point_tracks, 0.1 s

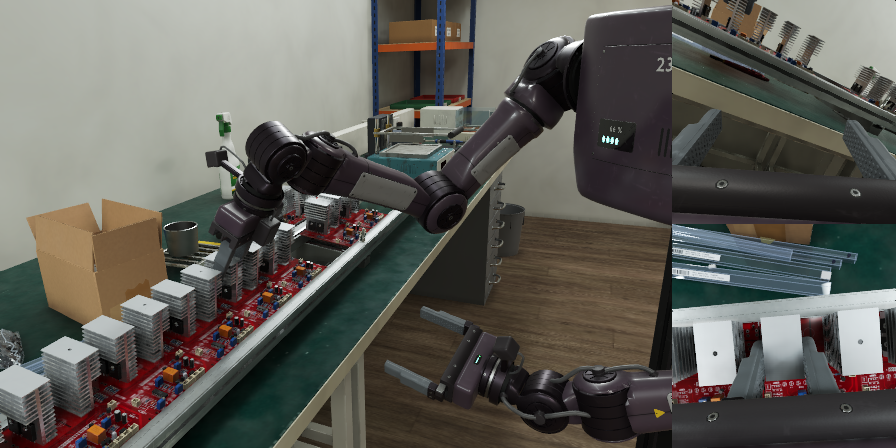R -168 65 809, -42 78 46, 41 -29 86, 30. L 118 182 822, -83 -30 46, 55 -57 61, 110. Camera 428, -4 -95 -31
0: (253.0, 203.1, 0.754)
1: (216.1, 271.4, 0.788)
2: (235.4, 259.5, 0.831)
10: (484.2, 372.5, 0.766)
11: (428.3, 311.3, 0.862)
12: (390.2, 370.3, 0.782)

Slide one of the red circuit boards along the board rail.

0: (256.8, 201.4, 0.762)
1: (225.8, 265.4, 0.809)
2: (233.6, 260.7, 0.827)
10: (484.2, 372.4, 0.766)
11: (428.4, 311.3, 0.862)
12: (390.2, 370.3, 0.782)
